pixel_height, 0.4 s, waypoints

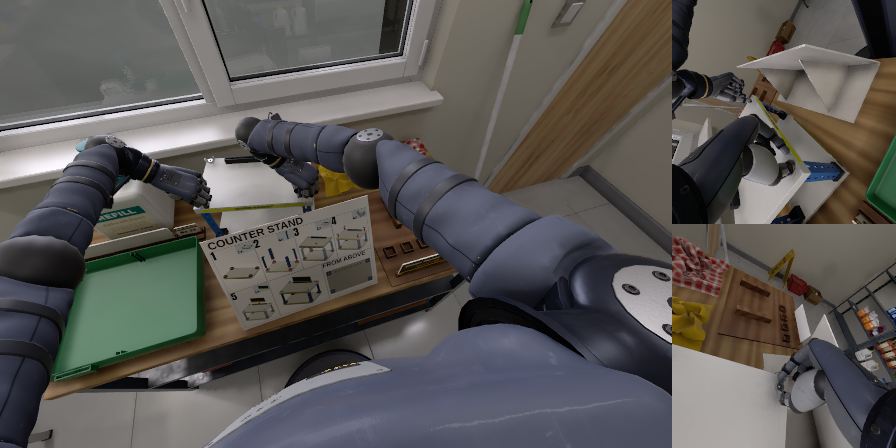R -84 560 479, -1 100 1, 98 1 -18, 6, tips 3 29 124, 17 56 124, 6 44 73, -9 41 65, -22 39 58. L -377 558 430, 4 98 21, -99 0 16, 2, tips 16 -35 124, 16 -60 125, 6 -44 74, -10 -40 66, -21 -39 59. Base. Head -20 57. Camera 773, 0 84 55, 100 0 0

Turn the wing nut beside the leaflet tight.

R307190211499501499497t513505501i499503501m500500500r500500500l500500500 L200202214501507500516t487515501i500499500m500500500r500500500l500500499 B500500500 E500500
